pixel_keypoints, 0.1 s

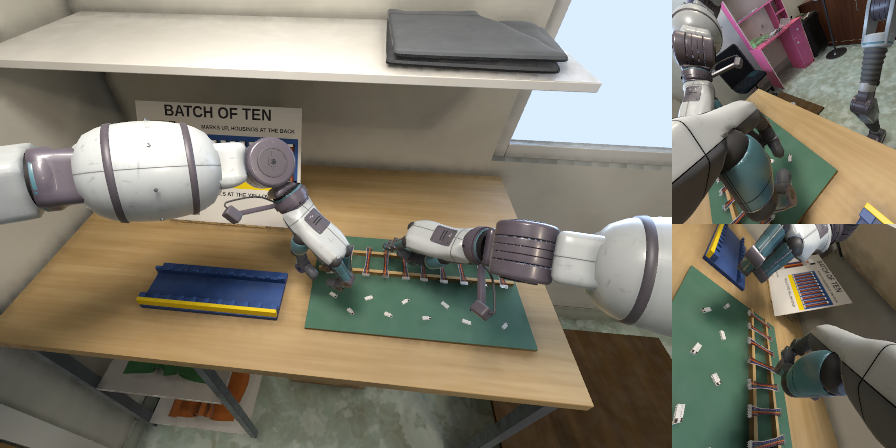R 184 70 702, 9 33 94, -82 -52 26, 0, tips 44 95 117, 40 131 153, 7 49 80. L -25 112 644, 1 74 68, -88 -32 36, 9, tips 24 -37 133, 26 -79 135, 9 -54 93. Base. Head 0 46. Camera 630, 0 -70 -72

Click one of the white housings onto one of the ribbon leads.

R593524500t500500500i500504497m500500500 L483522515483580514493587516t500500500i500500500m500500500 B500500500
